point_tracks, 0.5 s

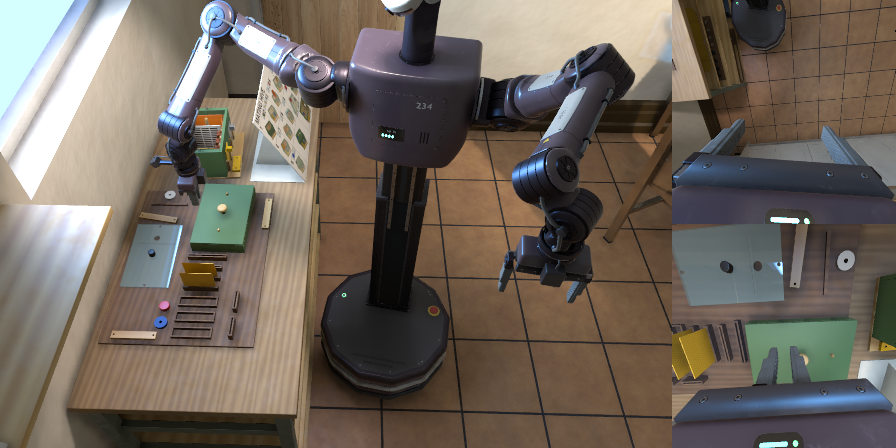R -418 -76 1679, 0 63 78, 0 -78 63, 17. L 362 118 1015, 1 63 78, 98 16 -14, 110. Base. Camera 2266, -1 -63 -77
0: (186.9, 169.0, 1.586)
1: (194.0, 202.1, 1.667)
2: (195.9, 192.8, 1.690)
10: (555.5, 248.8, 0.922)
11: (573.1, 294.7, 1.006)
12: (499.1, 282.4, 1.024)
base: (0.000, 0.000, 0.000)

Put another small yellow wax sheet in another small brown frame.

0: (185.3, 203.8, 1.518)
1: (192.8, 236.5, 1.599)
2: (195.1, 226.5, 1.623)
10: (555.6, 248.6, 0.922)
11: (573.2, 294.6, 1.006)
12: (499.1, 282.2, 1.024)
